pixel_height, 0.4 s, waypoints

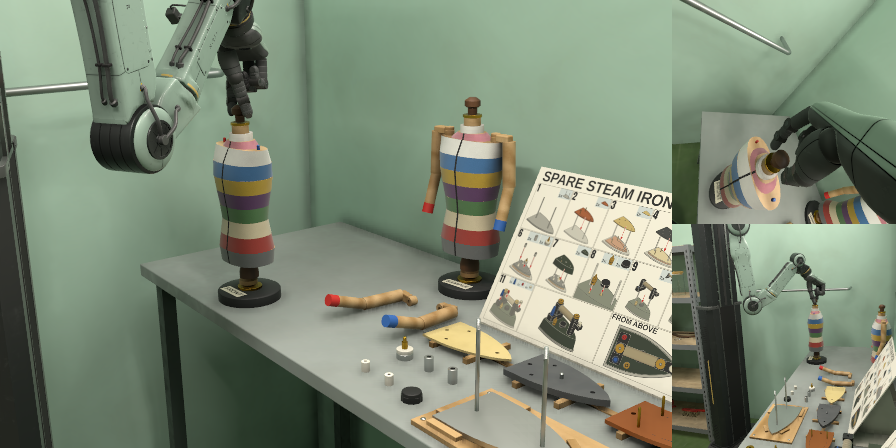R -185 223 1608, 2 100 -1, 12 1 99, 9, tips 0 35 149, 39 73 150, 8 54 85, -14 50 75. Base. Camera 598, -1 27 96, 100 2 0

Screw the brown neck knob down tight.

R239106376500500500491t512511499i494487497m500500500r500500500 B500500500
